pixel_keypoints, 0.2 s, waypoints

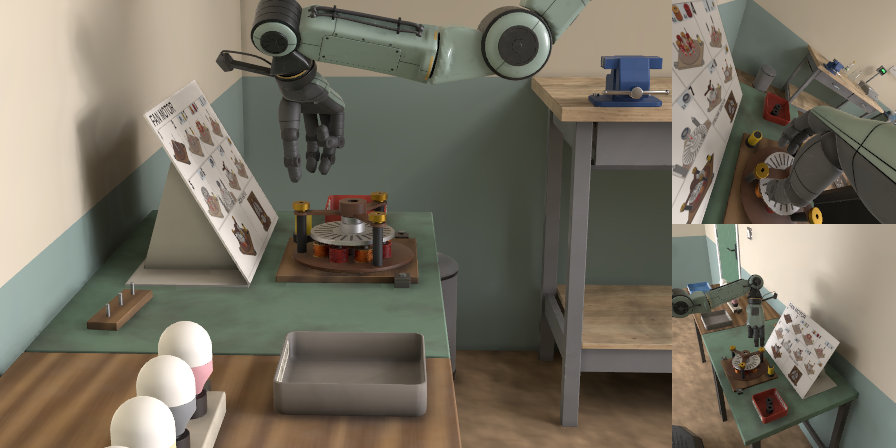R -47 -92 1786, 0 97 24, 44 -22 87, 57, tips 19 18 148, 31 94 150, 8 94 150, -14 48 80. Base. Camera 511, -1 -97 -25

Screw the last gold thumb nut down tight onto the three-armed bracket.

R475283496470402497482390497t500500500i500500500m500500500r500501500 B500500500
